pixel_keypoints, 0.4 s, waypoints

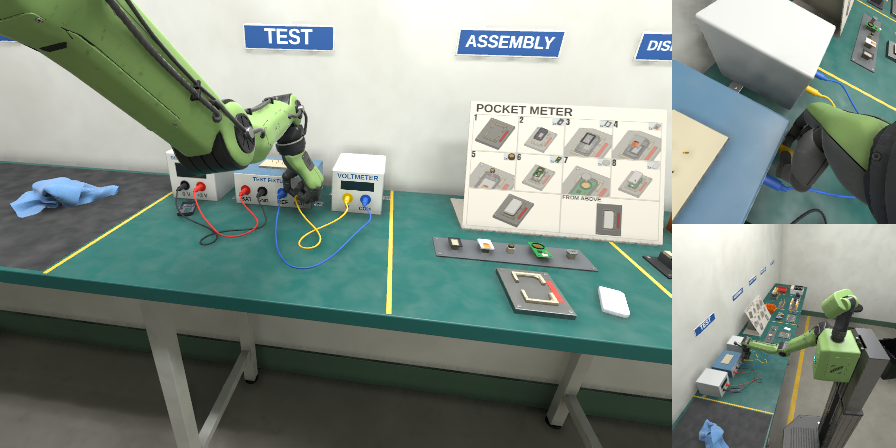R -98 -59 884, -41 69 60, 88 46 9, 0, tips 16 37 105, 19 57 108, 6 45 63, -11 43 55. Base. Camera 367, 3 -90 -44

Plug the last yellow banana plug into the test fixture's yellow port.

R477403506454455506464463507t500500500i500500500m500500500r500500500 B500500500
